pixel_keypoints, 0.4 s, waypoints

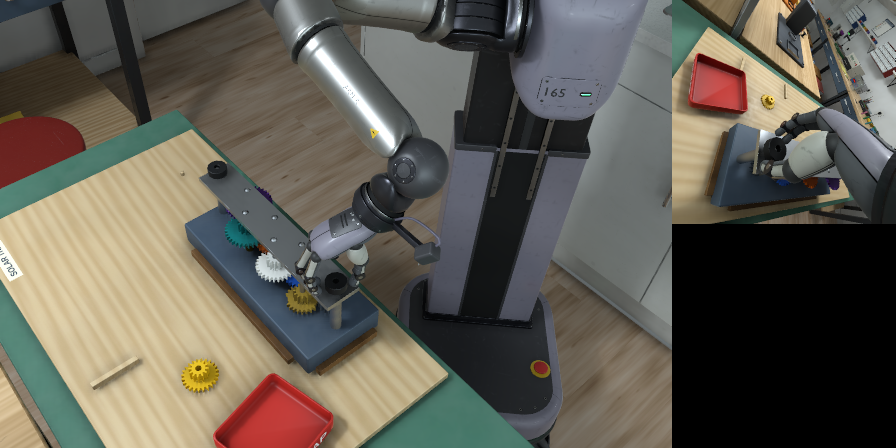R -1 74 907, 0 67 74, -99 10 -10, 36, tips 13 15 105, 20 64 106, 5 63 105, -8 34 55. Base. Camera 1730, 1 -68 -74

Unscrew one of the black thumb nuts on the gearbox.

R500491499515599484484571512t500499500i500500500m500501500r500500500 B500500500
